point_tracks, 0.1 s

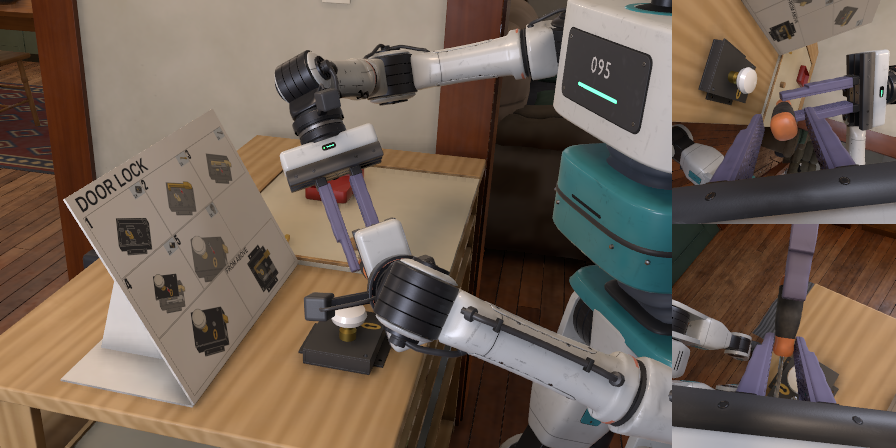R 40 44 1005, 33 93 -15, -94 32 -7, 26. L 48 56 939, -9 -5 100, -32 -94 -7, 54. Base. Camera 610, 2 -91 -40
0: (335.6, 172.0, 1.023)
1: (382.7, 251.0, 1.007)
2: (349.3, 262.6, 1.003)
10: (390.3, 280.4, 0.820)
11: (365.0, 240.0, 0.936)
12: (384.2, 297.2, 0.942)
base: (0.000, 0.000, 0.000)

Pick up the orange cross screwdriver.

0: (335.6, 171.7, 1.023)
1: (373.3, 254.0, 1.006)
2: (358.8, 259.1, 1.004)
10: (387.2, 277.2, 0.844)
11: (362.7, 238.2, 0.961)
12: (381.4, 293.9, 0.966)
